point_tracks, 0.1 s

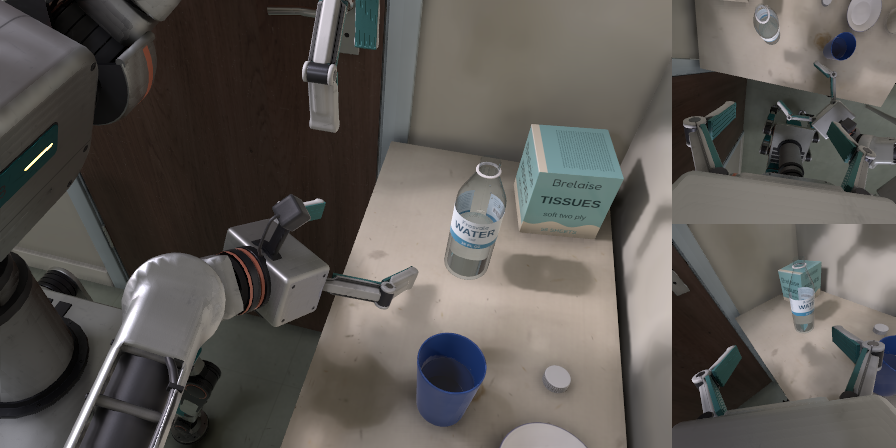R 34 20 668, 67 -18 72, 69 52 -51, 144. L 12 -142 553, 1 69 72, -28 70 -66, 144. Camera 629, -1 -69 -72
0: (292.0, 262.4, 0.582)
1: (318.1, 205.9, 0.710)
2: (414.1, 277.5, 0.627)
10: (346.8, -39.8, 0.467)
11: (322.5, 130.5, 0.499)
12: (366.4, 44.5, 0.608)

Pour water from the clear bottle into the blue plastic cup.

0: (247.4, 258.2, 0.582)
1: (281.3, 202.4, 0.710)
2: (372.6, 273.5, 0.627)
10: (346.6, -39.8, 0.467)
11: (322.4, 130.5, 0.499)
12: (366.3, 44.5, 0.607)
